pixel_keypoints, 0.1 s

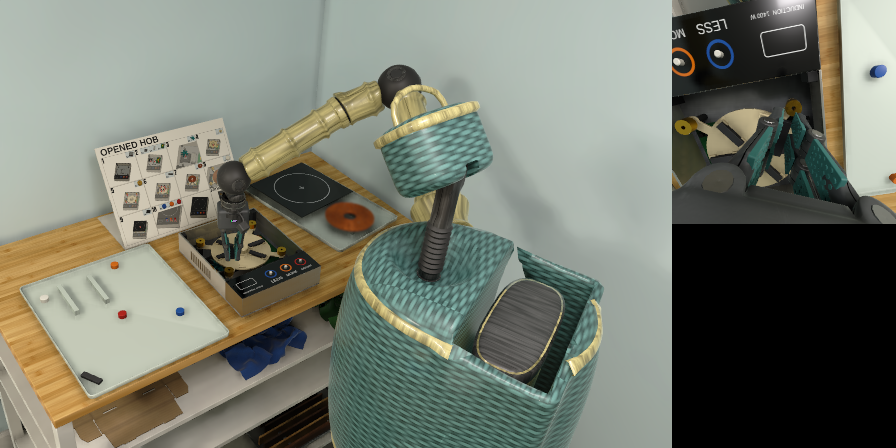R -283 72 1822, -11 82 56, -97 3 -23, 13. Base. Camera 1233, 10 -82 -57

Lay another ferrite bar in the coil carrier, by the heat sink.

R406484515409537514400537515 B500500500
